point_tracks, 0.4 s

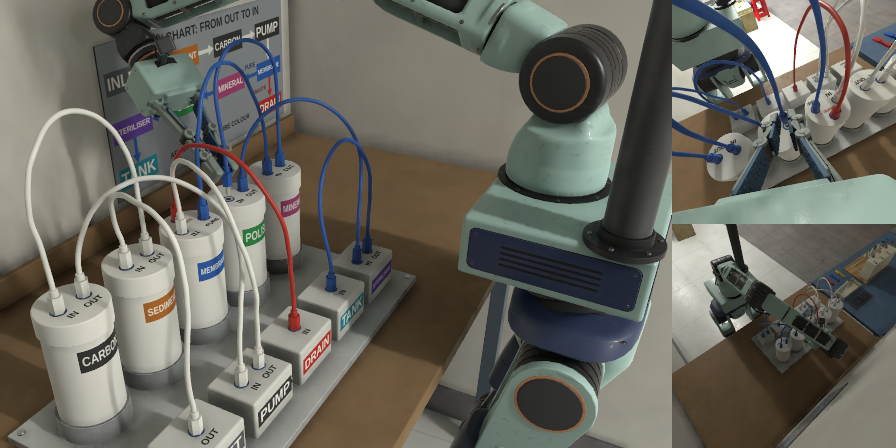R -173 -87 989, 56 82 -15, -66 33 -67, 14. Base. Camera 626, 1 -88 -48
0: (175.6, 100.0, 1.007)
1: (226.9, 161.0, 1.001)
2: (208.8, 167.3, 0.978)
base: (0.000, 0.000, 0.000)

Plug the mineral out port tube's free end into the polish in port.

0: (176.7, 106.1, 1.011)
1: (223.7, 168.6, 1.001)
2: (213.1, 172.3, 0.987)
